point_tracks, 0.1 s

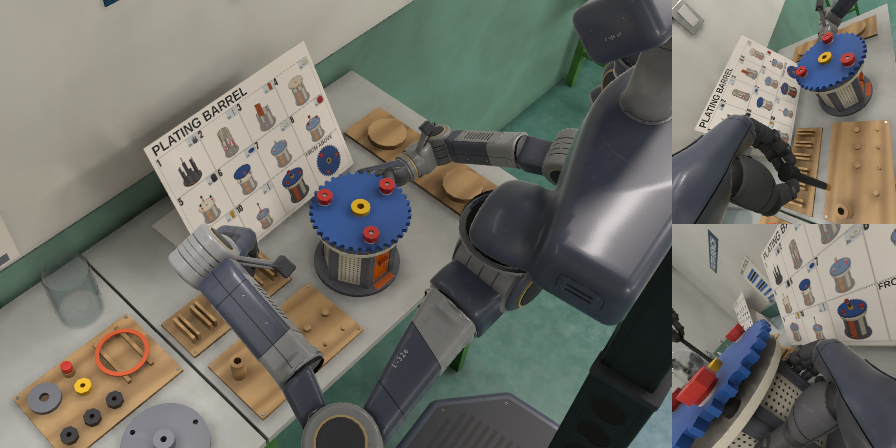R 56 -24 1608, -25 84 -49, -97 -21 14, 86, tips 15 -8 124, 21 93 126, 4 94 126, -12 93 121, -28 91 108. L -147 86 1284, -2 62 78, -14 77 -62, 14, tips 15 -32 124, 24 -60 125, 6 -61 125, -10 -41 57, -22 -41 52. Base. Camera 1331, 2 -62 -78
0: (376.8, 162.2, 1.667)
1: (389.3, 216.3, 1.601)
2: (337.0, 205.0, 1.615)
3: (0.015, -0.008, 0.124)
4: (0.021, 0.093, 0.126)
5: (0.004, 0.094, 0.126)
6: (-0.012, 0.093, 0.121)
7: (-0.028, 0.091, 0.108)
10: (236.6, 230.8, 1.190)
11: (239.7, 286.2, 1.273)
12: (244.2, 268.8, 1.294)
13: (0.015, -0.032, 0.124)
14: (0.024, -0.060, 0.125)
15: (0.006, -0.061, 0.125)
16: (-0.010, -0.041, 0.057)
17: (-0.022, -0.041, 0.052)
base: (0.000, 0.000, 0.000)

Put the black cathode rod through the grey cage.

0: (376.7, 162.4, 1.666)
1: (385.6, 215.6, 1.601)
2: (340.5, 206.0, 1.614)
3: (0.017, 0.022, 0.127)
4: (0.020, 0.075, 0.127)
5: (0.003, 0.087, 0.126)
6: (-0.012, 0.088, 0.122)
7: (-0.028, 0.092, 0.109)
10: (259.3, 204.5, 1.202)
11: (261.9, 257.6, 1.289)
12: (264.2, 247.6, 1.302)
13: (0.016, -0.045, 0.120)
14: (0.022, -0.053, 0.123)
15: (0.006, -0.055, 0.122)
16: (-0.010, -0.041, 0.056)
17: (-0.021, -0.041, 0.052)
